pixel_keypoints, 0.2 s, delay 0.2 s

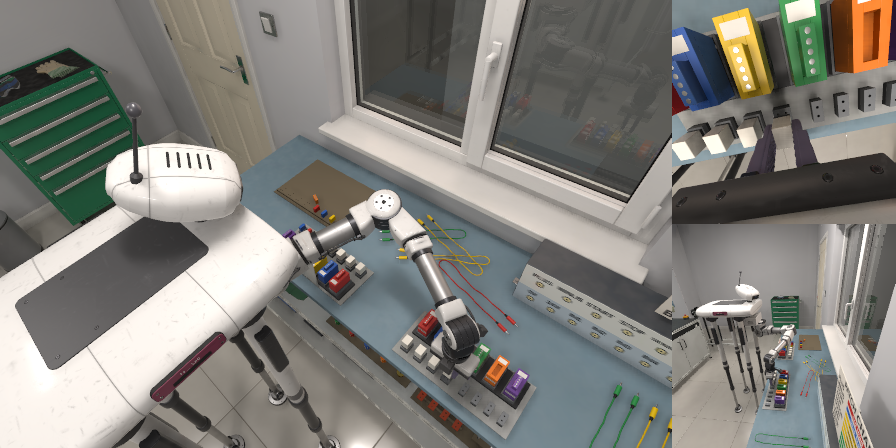R 307 393 1031, 11 66 74, 72 46 -52, 21. Base. Camera 1127, -10 -66 -75

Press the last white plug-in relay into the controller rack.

R617688503609712498615719508 B500500500
